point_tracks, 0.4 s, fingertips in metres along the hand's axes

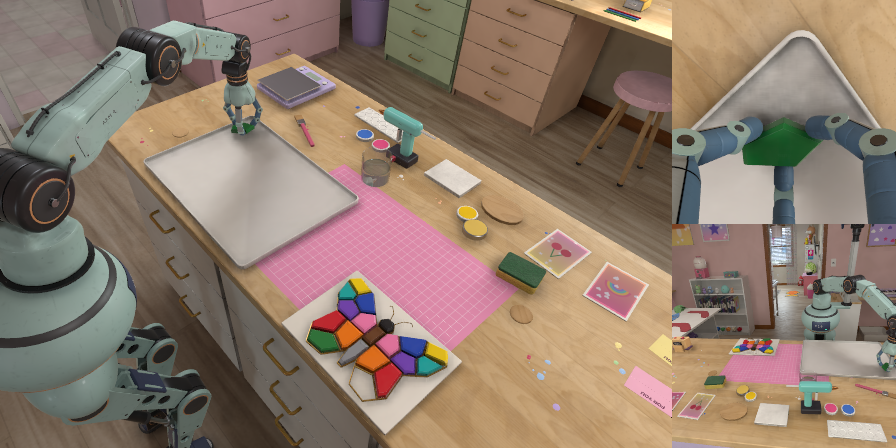R -285 -304 1490, -2 70 71, 86 37 -34, 42, tips 0 -29 146, 25 14 146, -25 14 146. Base. Camera 891, 2 -70 -71
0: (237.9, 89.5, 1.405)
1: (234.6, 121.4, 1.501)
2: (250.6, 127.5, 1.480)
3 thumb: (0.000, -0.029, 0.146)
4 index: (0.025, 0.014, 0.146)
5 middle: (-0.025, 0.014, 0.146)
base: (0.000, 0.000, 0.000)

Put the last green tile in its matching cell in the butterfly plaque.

0: (242.7, 95.4, 1.355)
1: (240.6, 129.7, 1.445)
2: (254.3, 133.4, 1.433)
3 thumb: (0.000, -0.022, 0.144)
4 index: (0.017, 0.010, 0.143)
5 middle: (-0.015, 0.008, 0.143)
